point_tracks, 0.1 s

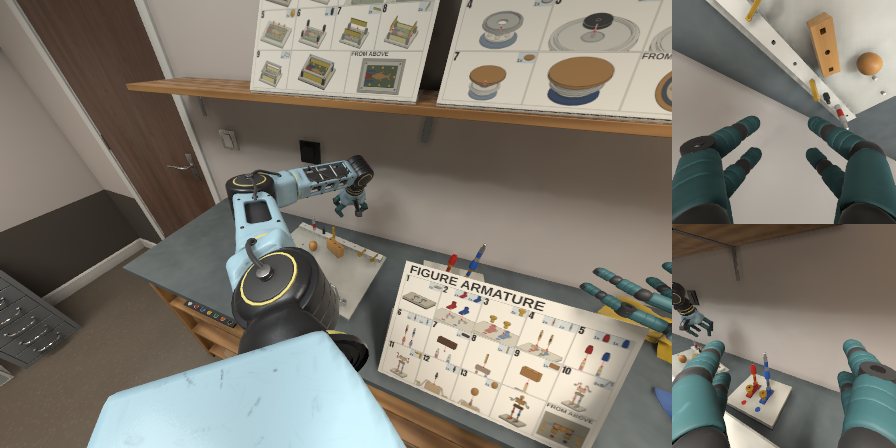R 513 96 389, -10 -55 83, 100 -6 8, 112, tips 19 -66 131, 19 66 131, -19 66 131, -19 -66 131. L 48 -55 830, -7 42 90, -98 13 -14, 46, tips 19 31 131, 19 -31 131, -19 -32 131, -19 31 131. Base. Head 72 38. Camera 655, 0 -78 -62
0: (741.5, 348.8, 0.289)
1: (596.6, 281.4, 0.383)
2: (664.4, 275.5, 0.394)
3: (0.019, -0.066, 0.131)
4: (0.019, 0.066, 0.131)
5: (-0.019, 0.066, 0.131)
6: (-0.019, -0.066, 0.131)
10: (352.5, 190.2, 0.721)
11: (339.2, 209.3, 0.825)
12: (356.5, 207.2, 0.834)
13: (0.019, 0.031, 0.131)
14: (0.019, -0.031, 0.131)
15: (-0.019, -0.032, 0.131)
16: (-0.019, 0.031, 0.131)
base: (0.000, 0.000, 0.000)
head: (1.264, 0.668)

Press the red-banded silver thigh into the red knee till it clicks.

0: (741.5, 348.8, 0.289)
1: (596.6, 281.4, 0.384)
2: (664.4, 275.5, 0.394)
10: (335.6, 188.7, 0.758)
11: (322.2, 207.6, 0.856)
12: (338.1, 204.1, 0.875)
14: (0.019, -0.032, 0.131)
